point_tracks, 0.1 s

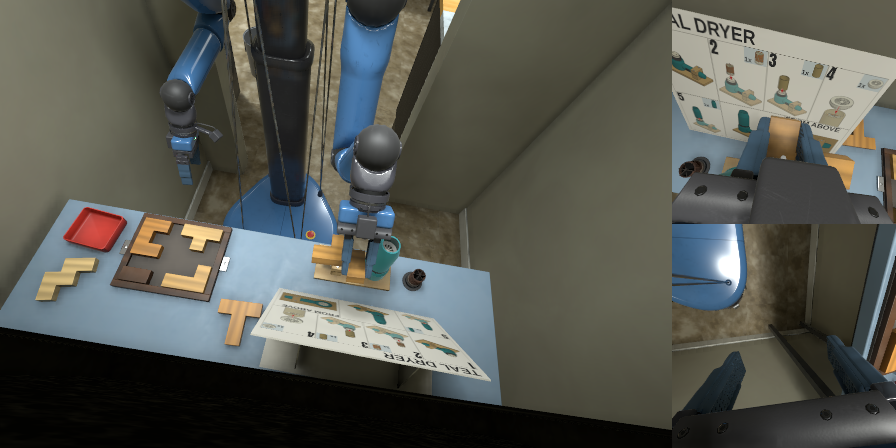R -430 -160 935, -16 71 68, 10 70 -71, 94. L 39 83 594, -13 93 34, -99 -13 -2, 33. Base. Camera 834, 12 -44 -89
0: (183.7, 132.5, 0.853)
1: (194.6, 158.6, 0.975)
2: (185.9, 180.7, 0.894)
10: (366.0, 206.5, 0.553)
11: (341.7, 265.0, 0.593)
12: (369.6, 268.5, 0.594)
base: (0.000, 0.000, 0.000)

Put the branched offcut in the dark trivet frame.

0: (183.7, 132.4, 0.853)
1: (194.6, 158.6, 0.975)
2: (185.9, 180.7, 0.894)
10: (337.4, 203.3, 0.561)
11: (321.8, 261.6, 0.602)
12: (332.1, 263.2, 0.603)
